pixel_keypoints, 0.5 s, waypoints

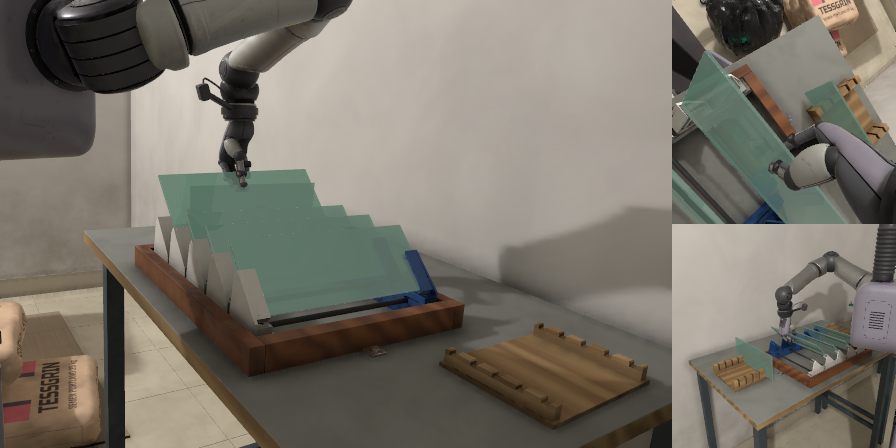R -166 -70 1008, 36 86 -37, -49 50 71, 0, tips 13 33 103, 20 44 105, 5 44 105, -9 36 47. Base. Camera 1113, 7 -97 -22

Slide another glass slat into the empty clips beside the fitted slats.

R391363501411440499406449499t506541467i493474483m498477482r500500500 B500500500
